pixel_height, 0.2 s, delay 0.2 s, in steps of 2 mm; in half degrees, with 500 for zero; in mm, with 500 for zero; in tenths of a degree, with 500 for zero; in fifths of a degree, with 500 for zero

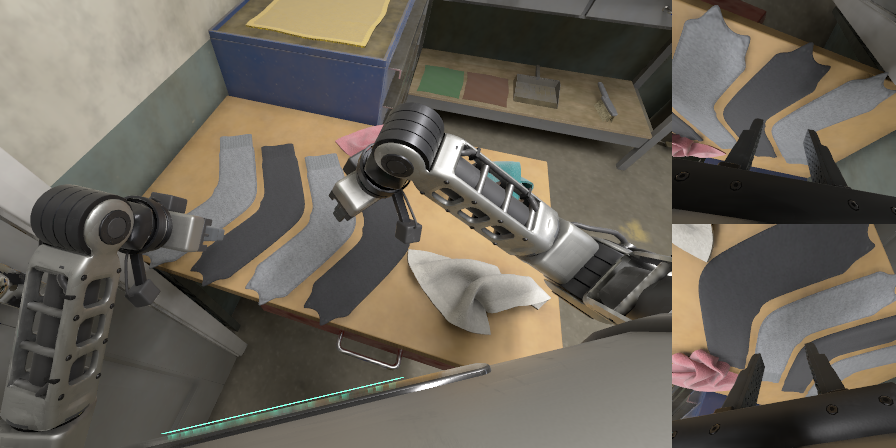R 29 412 302, -22 93 29, -79 0 -62, 49. L -227 428 260, 9 88 47, -98 -1 20, 49. Base. Head -12 57. Camera 1339, 0 84 54, 100 0 0

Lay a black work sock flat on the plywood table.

R317181453510516505503 L206236448505516498502 B500500500 E501500
